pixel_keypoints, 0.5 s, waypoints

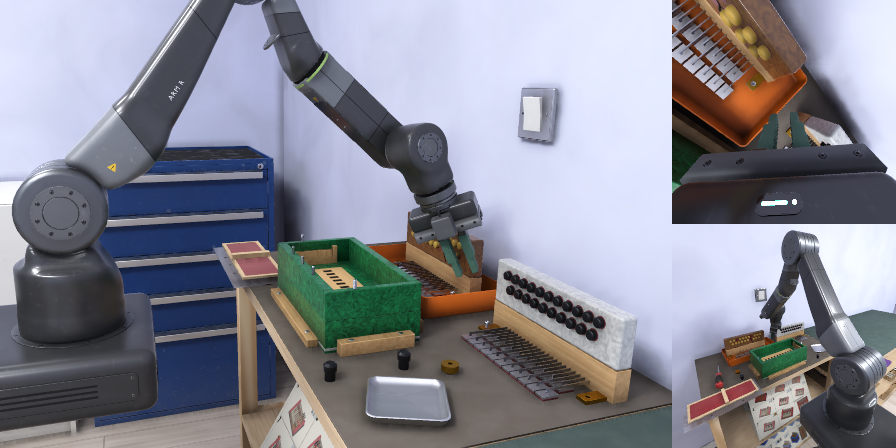R 220 72 1005, 41 87 29, 88 -29 -37, 17. Base. Camera 387, 1 -97 -23

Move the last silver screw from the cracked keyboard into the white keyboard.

R600469509617554524629563505 B500500500
